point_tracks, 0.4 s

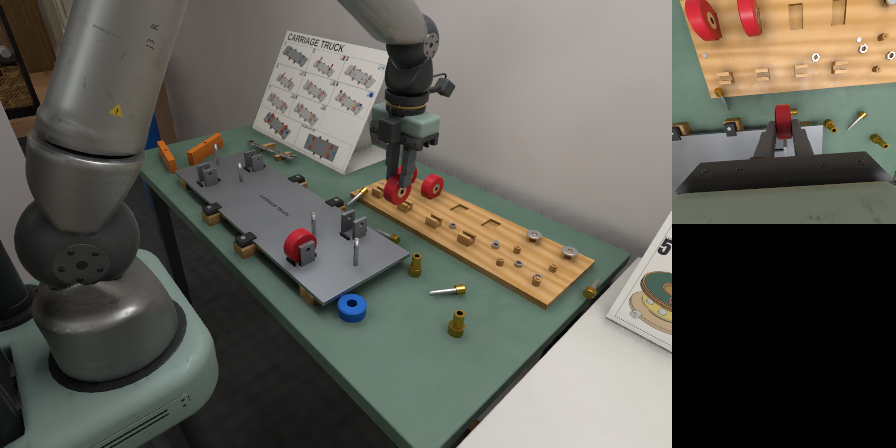R 111 -83 728, -1 83 55, 64 43 -64, 22. Base. Camera 423, 1 -84 -55
0: (404.3, 109.4, 0.662)
1: (389.2, 172.1, 0.741)
2: (406.5, 180.3, 0.715)
base: (0.000, 0.000, 0.000)

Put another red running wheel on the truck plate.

0: (363.9, 106.8, 0.624)
1: (353.9, 174.0, 0.701)
2: (367.0, 180.9, 0.680)
